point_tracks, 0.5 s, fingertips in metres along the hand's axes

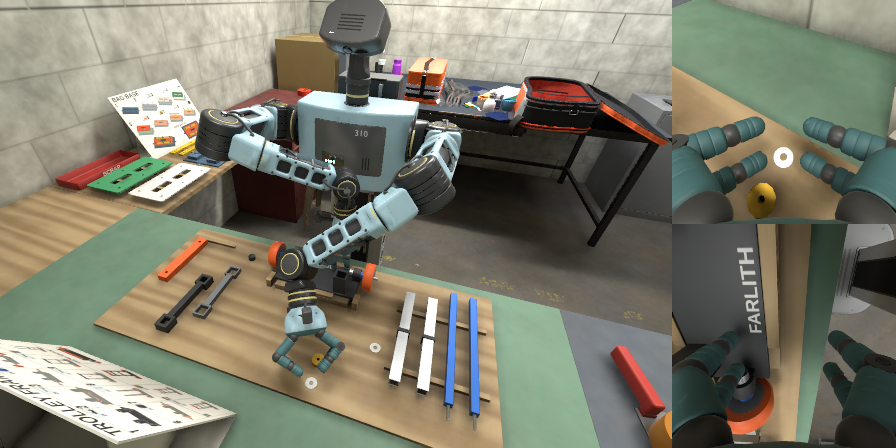R 28 90 894, 3 85 53, 32 -51 80, 85, tips 19 -50 131, 19 50 131, -19 50 131, -19 -51 131. L -47 295 615, 15 94 -31, -98 10 -18, 30, tips 18 23 109, 19 -23 109, -19 -23 109, -19 23 109. Base. Camera 652, 3 -81 -58
0: (344.6, 218.2, 0.831)
1: (339.5, 266.8, 0.852)
2: (350.4, 244.7, 0.936)
3 thumb: (0.019, -0.050, 0.131)
4 index: (0.019, 0.050, 0.131)
5 middle: (-0.019, 0.050, 0.131)
6 ring: (-0.019, -0.051, 0.131)
10: (303.2, 313.0, 0.652)
11: (297.7, 379.7, 0.611)
12: (323.5, 374.9, 0.620)
13 thumb: (0.018, 0.023, 0.109)
14 index: (0.019, -0.023, 0.109)
15 middle: (-0.019, -0.023, 0.109)
16 ring: (-0.019, 0.023, 0.109)
base: (0.000, 0.000, 0.000)

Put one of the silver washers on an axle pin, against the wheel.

0: (344.6, 218.3, 0.830)
1: (339.6, 266.9, 0.852)
2: (350.4, 244.7, 0.936)
3 thumb: (0.019, -0.051, 0.131)
4 index: (0.019, 0.051, 0.131)
10: (304.0, 324.0, 0.664)
11: (298.7, 390.2, 0.622)
12: (324.0, 385.4, 0.631)
14 index: (0.019, -0.023, 0.110)
15 middle: (-0.019, -0.023, 0.110)
16 ring: (-0.019, 0.023, 0.110)
